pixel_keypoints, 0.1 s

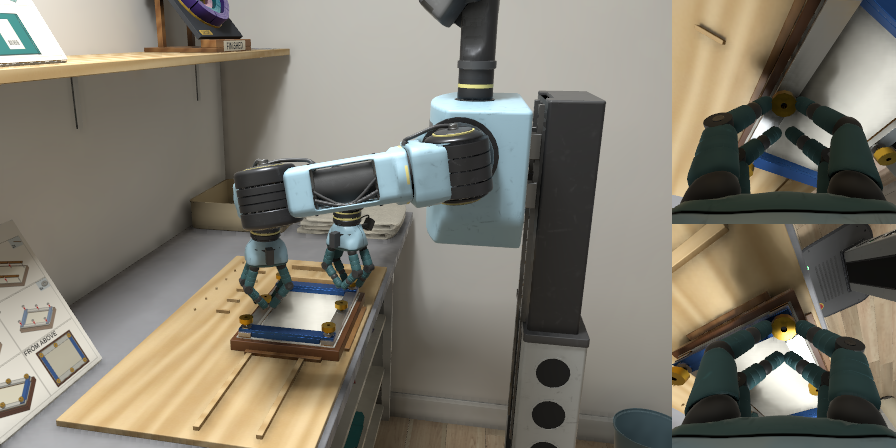R 24 125 1363, 0 96 28, 79 17 -59, 21, tips 19 -19 130, 19 19 131, -19 7 127, -19 -7 126. L -140 154 1287, -1 96 29, 96 -8 27, 20, tips 19 18 131, 19 -19 131, -19 -10 128, -19 9 128. Base. Camera 1403, 0 -96 -29

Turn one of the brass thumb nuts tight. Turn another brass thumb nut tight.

R507504506506580506509586507t500508497i500485495r500500500 L423528500431612493420610507t500493498i500512496m500501500r500499500 B500500500
